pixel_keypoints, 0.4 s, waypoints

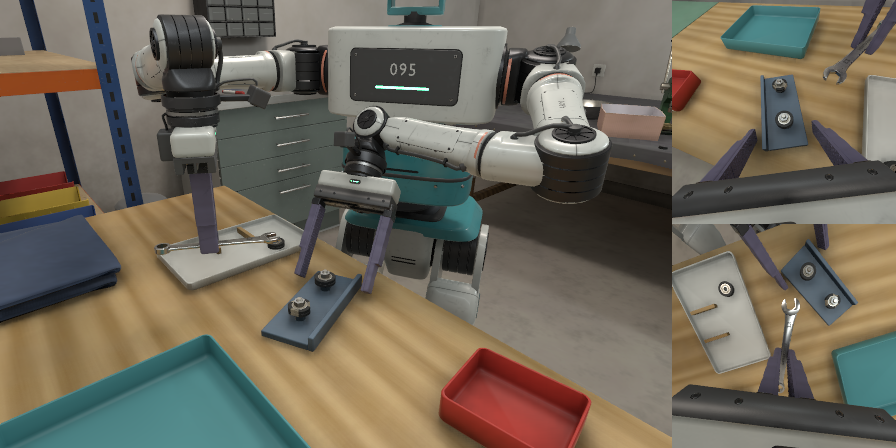R -180 24 615, 0 92 40, 23 39 -89, 12. L -4 82 675, -27 94 -22, -91 -18 38, 102. Base. Camera 1175, 0 -91 -42

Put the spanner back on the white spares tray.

R372375670379478647382484672 L517440476462535479533559473
